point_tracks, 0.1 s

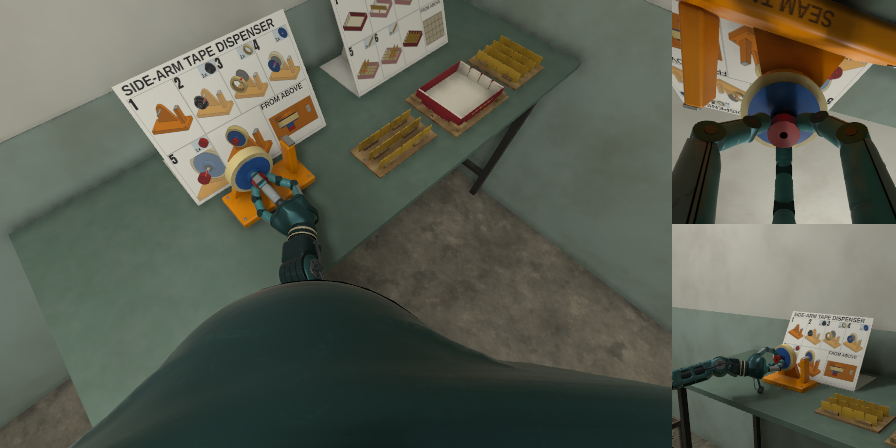R -164 -91 728, -66 -66 36, -73 44 -52, 30, tips 0 -24 152, 20 11 153, -20 12 153. Base. Camera 706, 0 -48 -88
0: (294.0, 217.3, 0.685)
1: (270.2, 177.6, 0.741)
2: (251.0, 186.1, 0.715)
3: (0.000, -0.024, 0.152)
4: (0.020, 0.011, 0.153)
5: (-0.020, 0.012, 0.153)
base: (0.000, 0.000, 0.000)

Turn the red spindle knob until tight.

0: (294.1, 217.1, 0.685)
1: (267.3, 179.8, 0.739)
2: (255.2, 183.0, 0.718)
3: (0.000, -0.007, 0.145)
4: (0.001, 0.000, 0.142)
5: (-0.001, 0.001, 0.142)
